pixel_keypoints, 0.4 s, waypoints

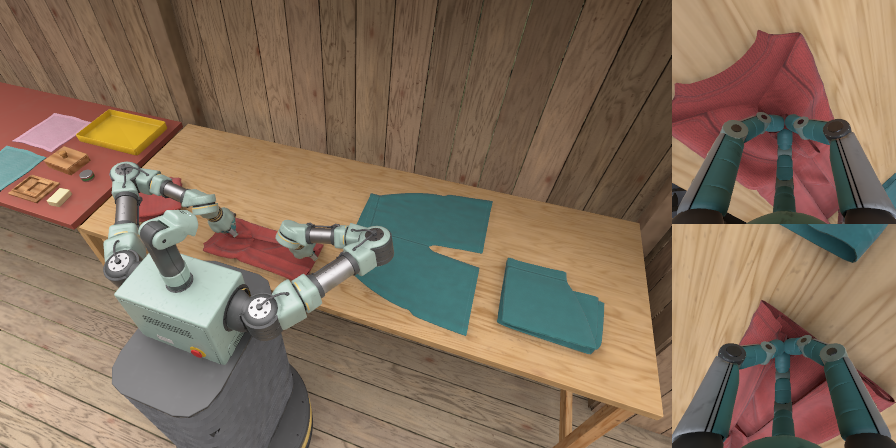R -96 102 1532, 19 30 94, -31 92 -23, 0, tips 0 -8 143, 8 3 143, -7 2 142. L -392 23 1593, 16 37 92, 32 -90 30, 2, tips 0 10 144, 7 -4 143, -8 -3 143. Base. Camera 1226, -3 -67 -74

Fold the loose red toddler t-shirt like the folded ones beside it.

R463532498474536500470551497t500518488i475487479m525487479 L382497499397506501393520499t500479486i474515478m526514479 B499500500
